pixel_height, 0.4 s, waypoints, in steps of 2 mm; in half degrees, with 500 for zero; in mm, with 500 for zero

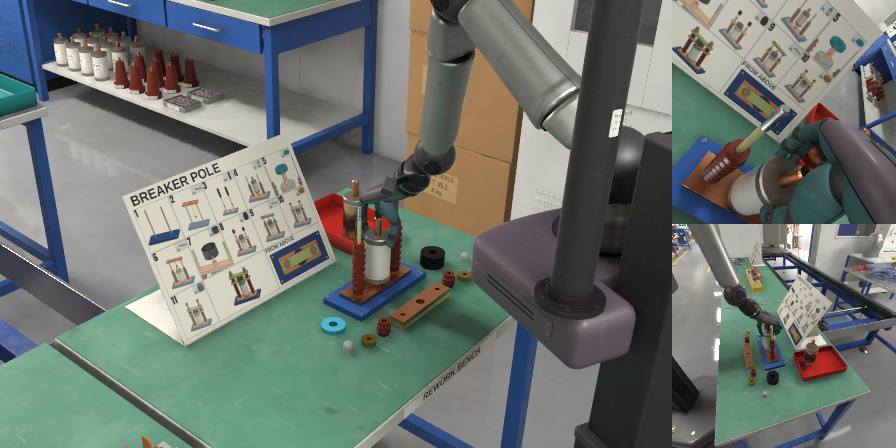R 89 825 1458, 0 100 0, -76 0 65, 48, tips 16 13 124, 24 76 125, 6 77 125, -10 43 56, -22 42 51. Camera 1756, 0 48 88, 100 -1 0

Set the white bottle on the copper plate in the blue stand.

R376237463500500500508t500495500i500505500m500505500r500500500l501499501
